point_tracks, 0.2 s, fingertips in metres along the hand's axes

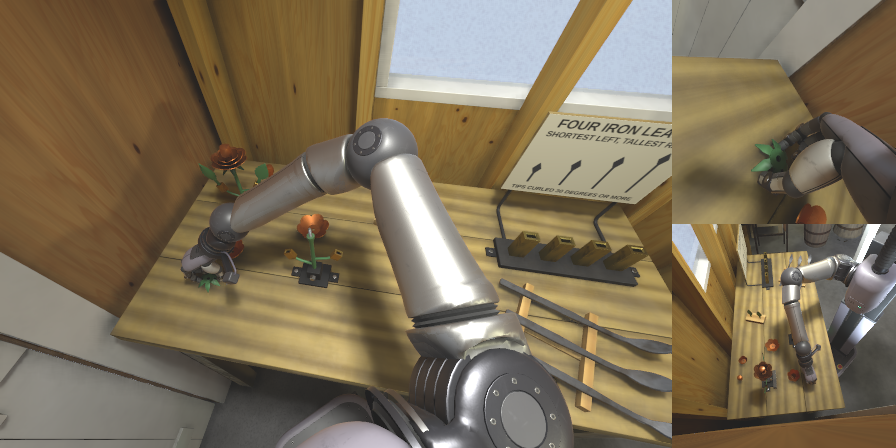R -283 122 626, 0 62 79, -100 6 -5, 19, tips 13 17 105, 13 62 105, 6 36 62, -9 34 55. Base. Head -31 53. Camera 1445, 0 -61 -80
0: (185.3, 248.1, 0.532)
1: (216.8, 277.2, 0.627)
2: (198.7, 278.4, 0.625)
3 thumb: (0.013, 0.017, 0.105)
4 index: (0.013, 0.062, 0.105)
5 middle: (0.006, 0.036, 0.062)
6 ring: (-0.009, 0.034, 0.055)
base: (0.000, 0.000, 0.000)
head: (-0.534, 0.919)

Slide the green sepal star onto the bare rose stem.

0: (184.0, 246.9, 0.526)
1: (212.5, 276.0, 0.622)
2: (201.2, 276.8, 0.621)
3 thumb: (0.014, 0.028, 0.103)
4 index: (0.014, 0.050, 0.103)
5 middle: (0.006, 0.036, 0.059)
6 ring: (-0.009, 0.034, 0.052)
